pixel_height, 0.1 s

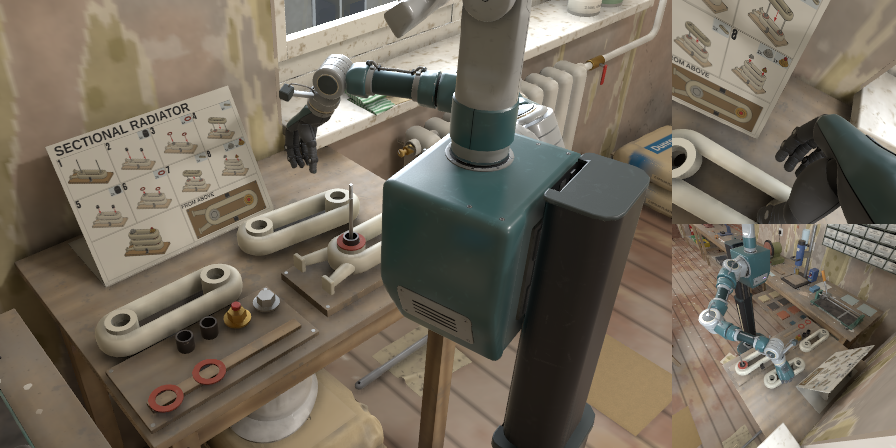R -86 816 1346, -1 95 -32, -58 26 78, 48, tips 15 2 125, 21 68 125, 4 63 125, -12 61 122, -28 70 109. Base. Camera 941, -1 59 81, 100 1 0

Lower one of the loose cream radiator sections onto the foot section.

R292171105496485493499t500500500i500500500m500500500r500500500l500500499
